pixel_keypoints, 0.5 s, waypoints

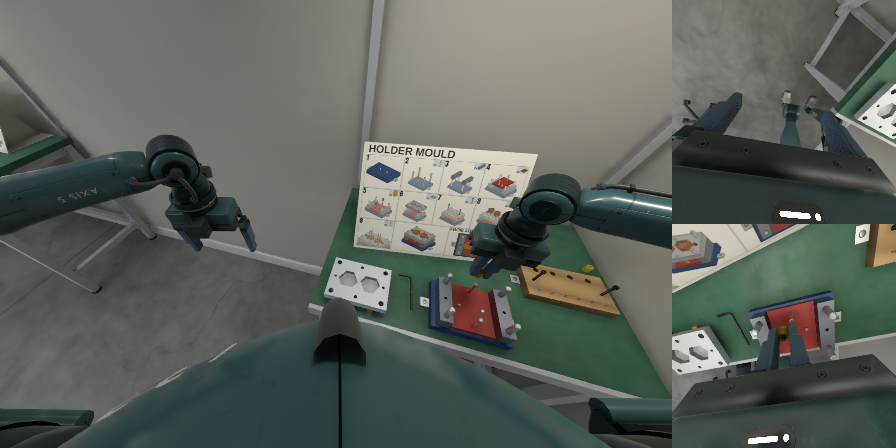R 316 103 489, -1 67 74, 96 22 -18, 15. L -243 46 490, 0 67 74, 100 1 -1, 110. Base. Camera 554, 0 -67 -74

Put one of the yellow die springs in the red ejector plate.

R675532532639577524648581529 L364470500 B500500500
